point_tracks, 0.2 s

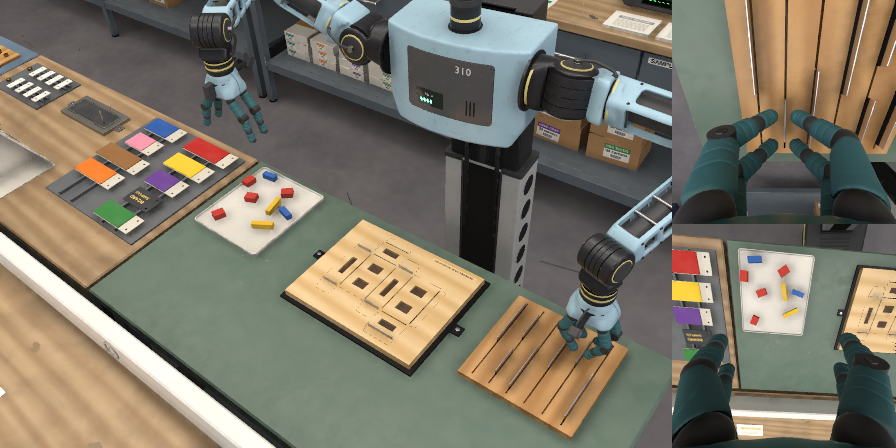R -219 -216 1488, 11 73 68, 81 34 -49, 112, tips 19 -66 131, 19 66 131, -19 66 131, -19 -66 131. L 459 217 1268, 10 73 68, -76 -39 53, 12, tips 18 14 131, 19 -14 131, -19 -14 131, -19 14 131. Base. Camera 1124, -10 -73 -68
0: (221.3, 74.5, 1.406)
1: (211.5, 115.1, 1.520)
2: (256.3, 131.3, 1.456)
3: (0.019, -0.066, 0.131)
4: (0.019, 0.066, 0.131)
5: (-0.019, 0.066, 0.131)
6: (-0.019, -0.066, 0.131)
10: (594.4, 298.6, 1.186)
11: (576.2, 337.0, 1.276)
12: (592.7, 345.3, 1.259)
13: (0.018, 0.014, 0.131)
14: (0.019, -0.014, 0.131)
15: (-0.019, -0.014, 0.131)
16: (-0.019, 0.014, 0.131)
base: (0.000, 0.000, 0.000)

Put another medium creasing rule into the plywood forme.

0: (221.4, 74.4, 1.406)
1: (211.5, 115.1, 1.520)
2: (256.3, 131.3, 1.456)
10: (593.5, 303.6, 1.197)
11: (575.4, 341.3, 1.287)
12: (592.0, 349.7, 1.270)
